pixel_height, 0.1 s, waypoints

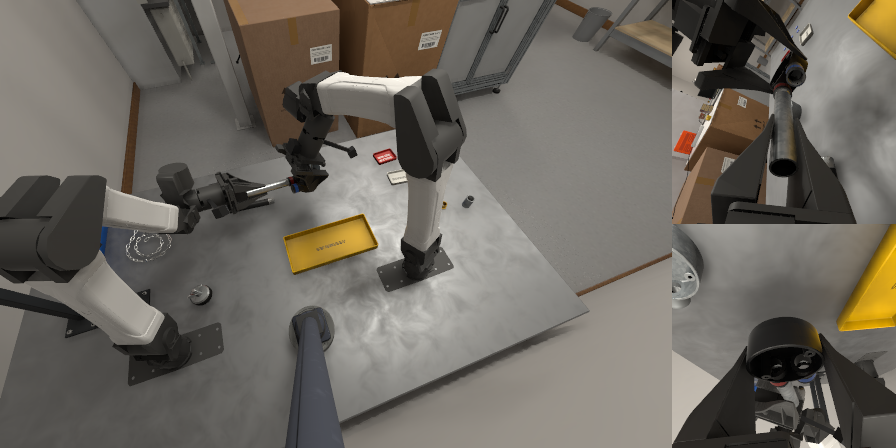R -80 533 460, -44 86 -27, 50 -1 -86, 64. L -192 512 407, 85 19 50, 5 90 -43, 19. Camera 630, 0 86 51, 100 0 0

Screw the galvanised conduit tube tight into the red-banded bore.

R306179096500500500490 L261190115562514536490
